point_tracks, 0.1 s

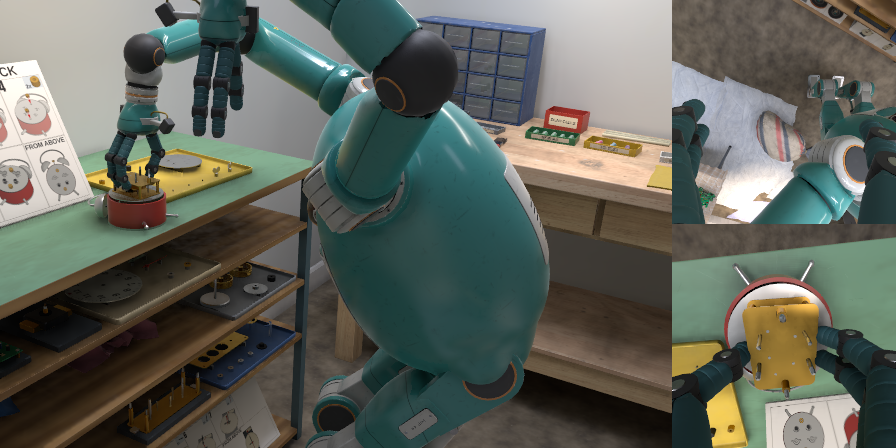R -380 -87 1497, -14 95 29, -51 18 -84, 50, tips 0 -34 145, 12 33 146, -12 33 146. L -144 -144 1005, -6 93 36, 11 -35 93, 126, tips 0 75 145, 12 -74 147, -12 -74 147. Base. Camera 559, 6 -93 -36
0: (139.1, 114.9, 1.462)
1: (148.1, 174.7, 1.526)
2: (121.2, 179.7, 1.468)
3: (0.000, -0.034, 0.145)
4: (0.012, 0.033, 0.146)
5: (-0.012, 0.033, 0.146)
10: (223.2, 13.6, 0.963)
11: (235.2, 98.7, 1.073)
12: (207.8, 123.5, 0.937)
13: (0.000, 0.075, 0.145)
14: (0.012, -0.074, 0.147)
15: (-0.012, -0.074, 0.147)
base: (0.000, 0.000, 0.000)

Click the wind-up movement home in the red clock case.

0: (139.5, 117.1, 1.463)
1: (145.8, 177.3, 1.522)
2: (124.5, 181.4, 1.475)
3: (0.000, -0.028, 0.144)
4: (0.012, 0.029, 0.146)
5: (-0.012, 0.029, 0.146)
